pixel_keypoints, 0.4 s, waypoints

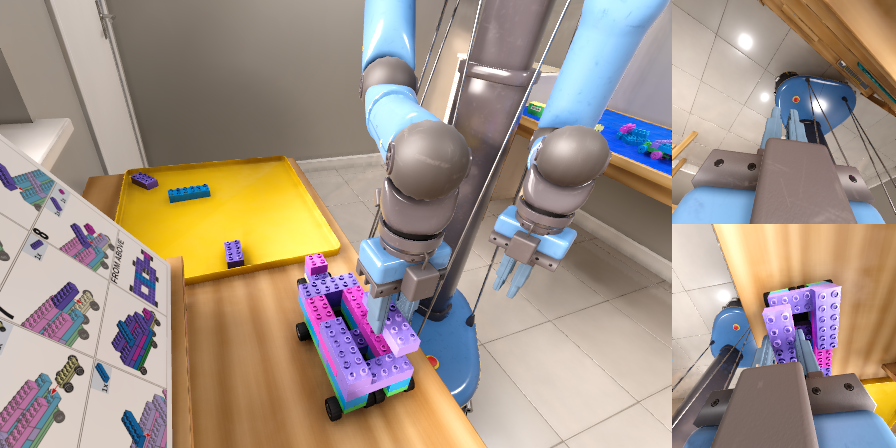R 71 122 456, -7 82 57, -92 16 -35, 31. L 277 98 558, -7 82 57, -73 -44 53, 12. Base. Camera 472, 7 -82 -57

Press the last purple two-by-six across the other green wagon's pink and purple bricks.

R570533494559636483546642506 L698497501 B500500500
